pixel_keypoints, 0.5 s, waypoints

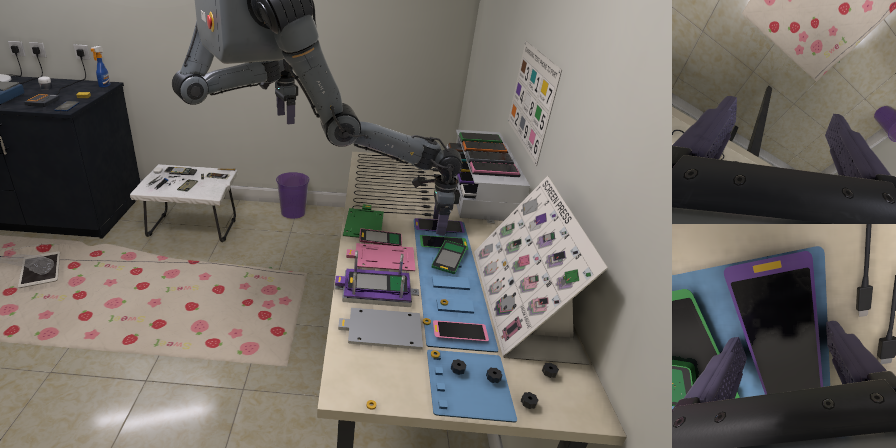R 329 -3 1594, -4 86 51, 7 -51 86, 85. L -190 -407 1893, -3 86 52, -43 -48 77, 94. Base. Camera 828, 3 -86 -52

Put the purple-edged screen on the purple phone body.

R607447500603507506600487495 L449291500 B500500500
